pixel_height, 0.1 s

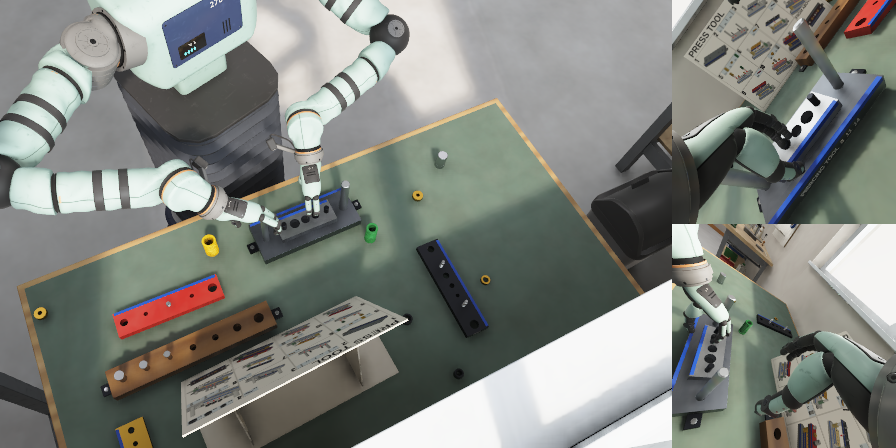R -116 1030 508, 17 99 3, 97 -16 -18, 69, tips 12 -2 104, 20 80 106, 6 81 105. L -12 1172 639, 2 100 -5, -25 5 97, 33, tips 13 -16 104, 20 -63 105, 5 -60 104. Base. Camera 1229, 4 89 45, 100 -4 0

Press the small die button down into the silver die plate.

R256225199500500500501i500500500m500501500 L309200067502500501507t500500500i500499501m502487505 B500500500
